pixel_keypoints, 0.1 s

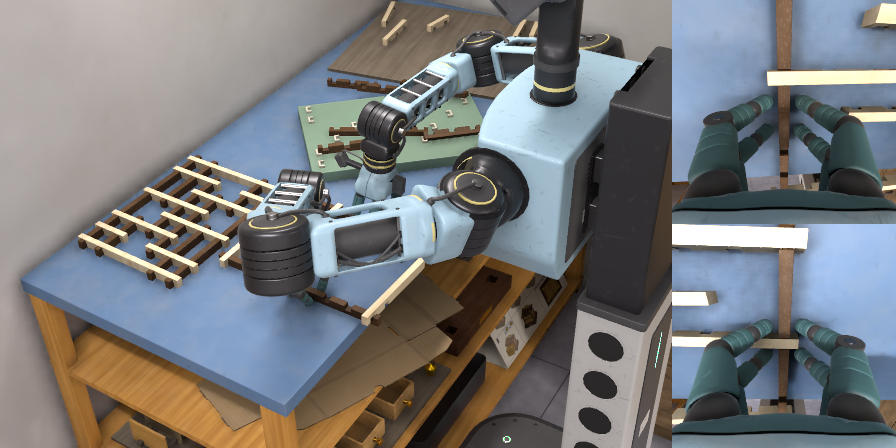R 73 -3 1822, -3 77 64, 55 -52 65, 23, tips 19 -19 131, 19 20 131, -19 20 131, -19 -22 131. L -51 111 1682, 2 74 68, 56 -57 60, 22, tips 19 19 131, 19 -19 131, -19 -20 130, -19 19 131. Base. Camera 1911, -6 -80 -60

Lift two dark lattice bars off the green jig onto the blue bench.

R542418499533502500543488498t500500500i500500500m500504501r500501500 L467518499478580500461605498t500501500i500500500m500497501r500500500 B500500500
